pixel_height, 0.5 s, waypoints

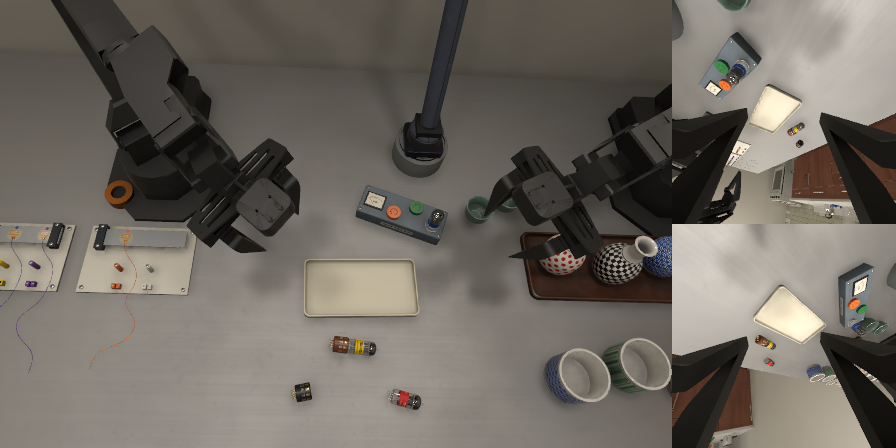R -52 569 269, 46 88 -13, 64 -23 73, 66. L 266 568 270, -43 90 -9, 43 11 -90, 66. Camera 734, 5 90 44, 100 -5 0

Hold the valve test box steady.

R354197134477449482500 L479218124486562519500
